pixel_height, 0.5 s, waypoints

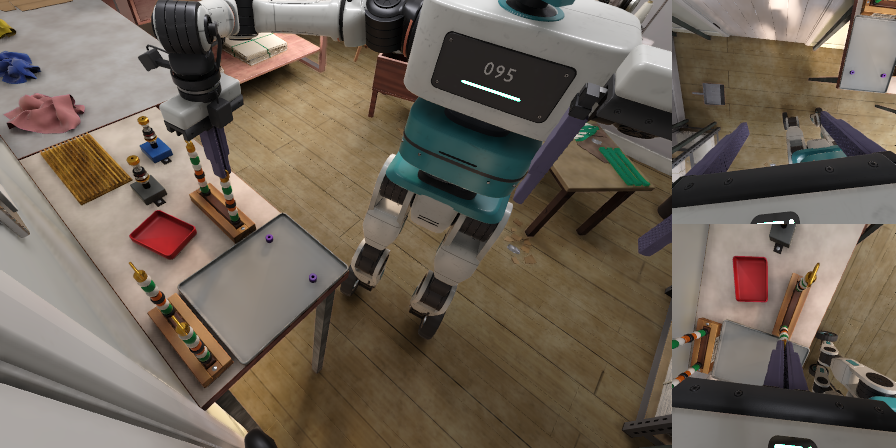R -189 468 484, 0 100 0, 52 0 85, 3. L 308 274 241, 0 100 0, -87 0 49, 128. Base. Camera 667, 6 79 61, 100 -8 0

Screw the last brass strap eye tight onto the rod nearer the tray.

R220168199500587500538 L584214393 B500500500
